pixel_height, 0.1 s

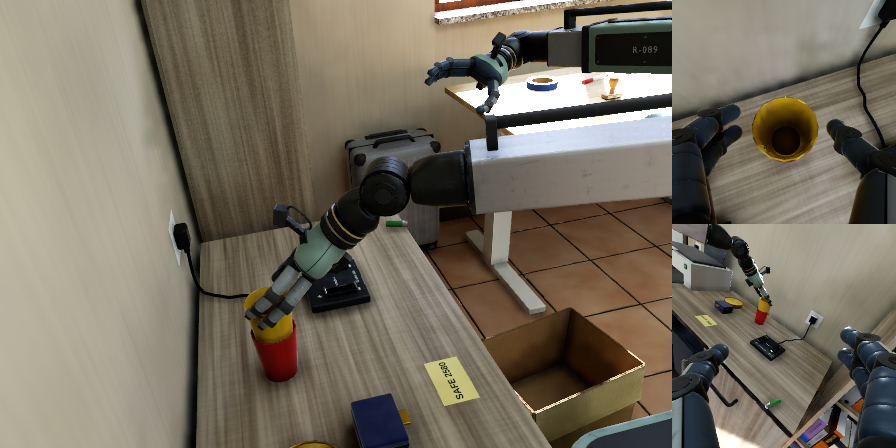R 214 335 1075, -72 15 -68, -67 -41 62, 110, tips 0 -65 146, 12 63 147, -12 63 147. L -140 469 623, -72 69 8, 16 6 98, 84, tips 0 52 146, 12 -50 147, -12 -50 147. Camera 621, -5 50 87, 100 9 0

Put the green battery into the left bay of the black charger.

R446105258532494502485t500507499i500490499m500490499 L269263205500500500505t500502500i500497500m500497500
